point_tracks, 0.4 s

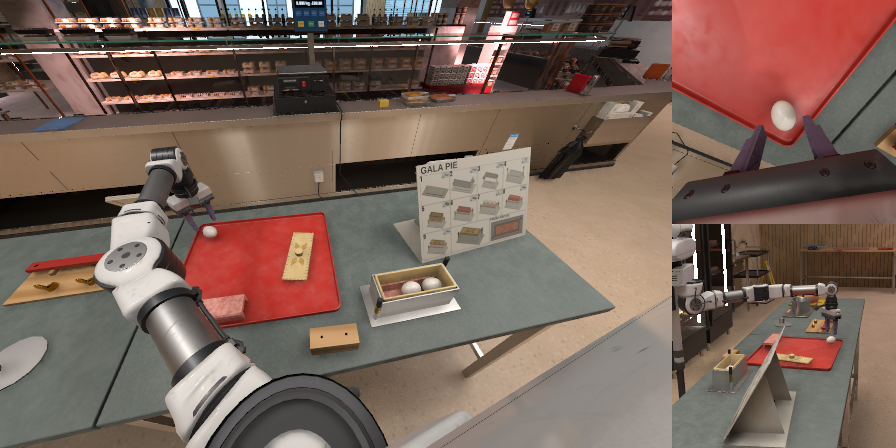R -439 -7 746, 0 72 69, -59 56 -58, 52. Base. Camera 1440, 0 -73 -69
0: (186.5, 191.4, 0.663)
1: (212.9, 215.0, 0.767)
2: (192.8, 227.1, 0.725)
base: (0.000, 0.000, 0.000)

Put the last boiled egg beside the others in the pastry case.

0: (189.2, 195.0, 0.674)
1: (214.2, 218.1, 0.777)
2: (195.8, 229.6, 0.737)
